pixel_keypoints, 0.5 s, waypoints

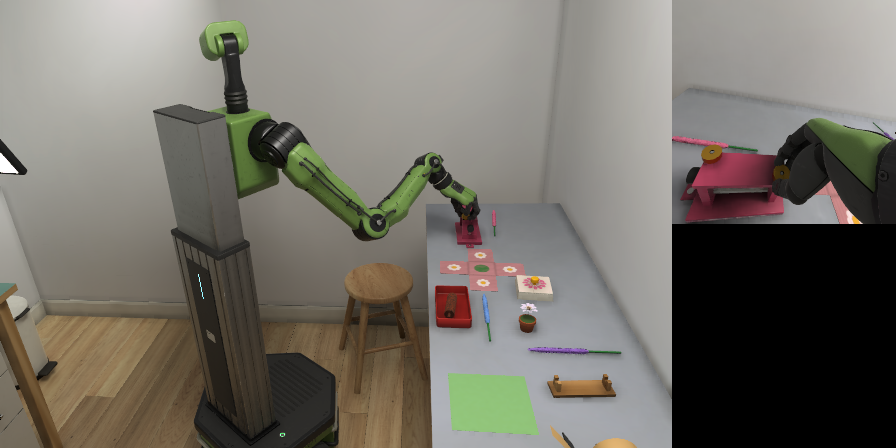R 425 -32 1782, 21 74 64, 85 18 -49, 17, tips 15 30 124, 25 61 125, 6 63 125, -10 43 56. Base. Camera 872, -6 -90 -43

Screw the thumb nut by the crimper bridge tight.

R625441500620483501634486498t500495500i501505500m500505500r500500500 B500500500
